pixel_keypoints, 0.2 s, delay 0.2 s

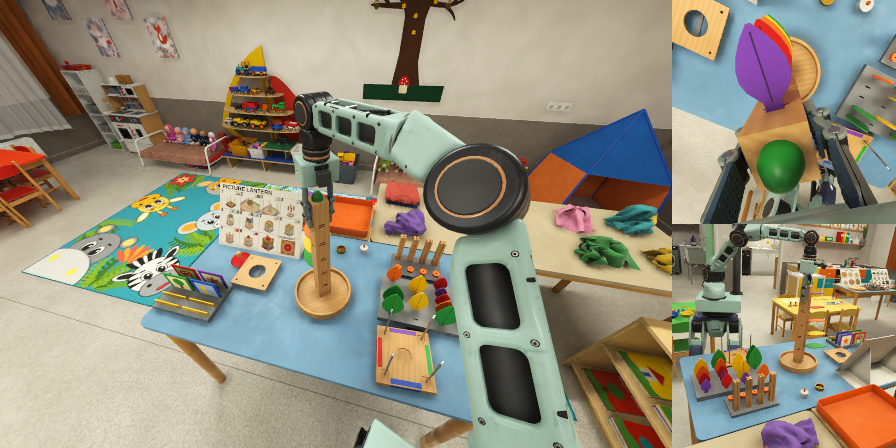R -49 -19 642, -2 76 65, 90 -27 34, 48. Base. Camera 793, 0 -76 -64

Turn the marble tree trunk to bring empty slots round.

R481433496466496488498482505 B500500500
